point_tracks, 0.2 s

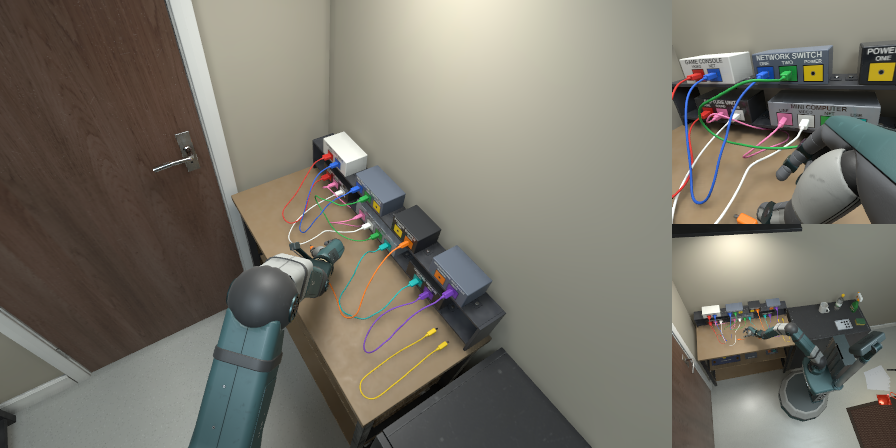R -45 68 1109, -38 -5 92, 85 -41 33, 16, tips 15 26 125, 15 68 125, 6 44 74. Base. Camera 977, 3 -65 -76
0: (335.5, 250.4, 0.998)
1: (314.8, 248.4, 1.103)
2: (325.1, 243.3, 1.115)
3: (0.015, 0.026, 0.125)
4: (0.015, 0.068, 0.125)
5: (0.006, 0.044, 0.074)
base: (0.000, 0.000, 0.000)

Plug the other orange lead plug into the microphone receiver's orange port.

0: (336.0, 254.7, 1.014)
1: (315.1, 250.8, 1.118)
2: (325.5, 246.1, 1.130)
